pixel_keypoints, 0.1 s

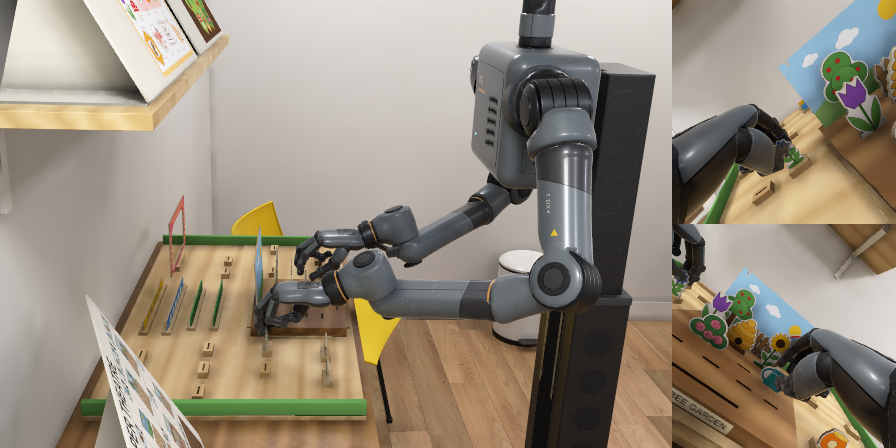R -53 110 1706, -54 81 23, -83 -49 -26, 14, tips 18 43 122, 26 74 125, 6 73 124, -12 33 67. L -118 198 1452, -47 84 29, 88 45 12, 0, tips 21 -55 115, 25 -67 125, 6 -64 127, -12 -33 68. Base. Camera 704, 3 -95 -31

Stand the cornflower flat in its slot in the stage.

R508483504487555505473544505t500500500i500500500m500500500r500500500 L468560496441641496432634496t504480485i499511497m500508497r500500500 B500500500
